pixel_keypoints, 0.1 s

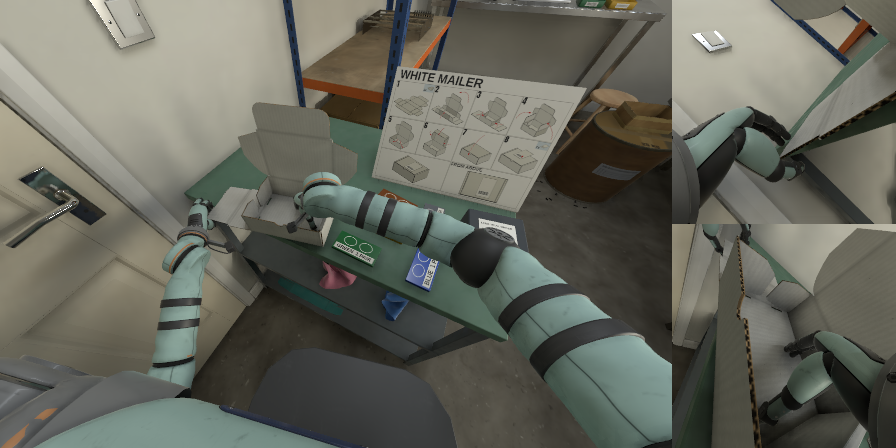R -83 -17 623, 1 57 82, -51 -70 49, 81, tips 13 -11 102, 18 89 104, 4 91 105. L -366 -28 658, -17 -7 98, 24 97 10, 34, tips 13 -16 104, 18 -63 105, 4 -63 105. Base. Camera 502, -3 -59 -81

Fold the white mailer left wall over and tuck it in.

R464449517478510518463476511t502505501i500501500m501494502 L350470469375491474369459478t500500500i499501499m500500500 B500500500
